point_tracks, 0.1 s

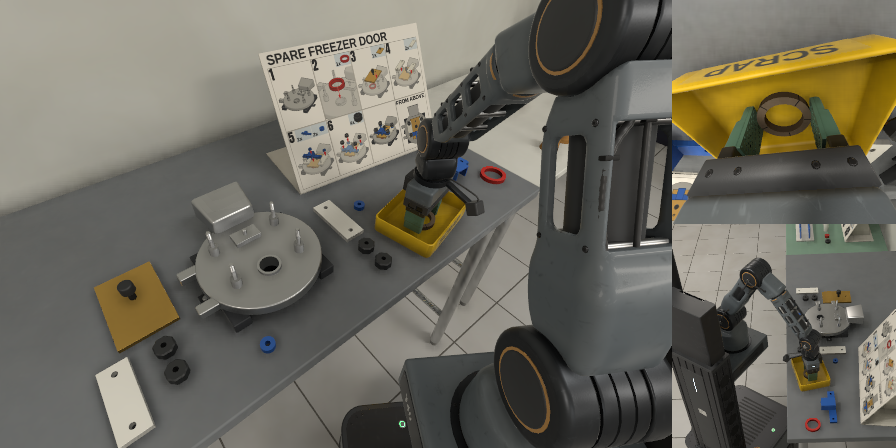R 181 -17 739, -2 70 71, -63 55 -56, 59. Base. Camera 529, 2 -70 -71
0: (432.8, 169.1, 0.654)
1: (429.2, 205.4, 0.761)
2: (411.0, 225.3, 0.718)
base: (0.000, 0.000, 0.000)

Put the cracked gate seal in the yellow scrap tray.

0: (432.8, 169.4, 0.653)
1: (430.9, 203.5, 0.765)
2: (409.2, 227.5, 0.714)
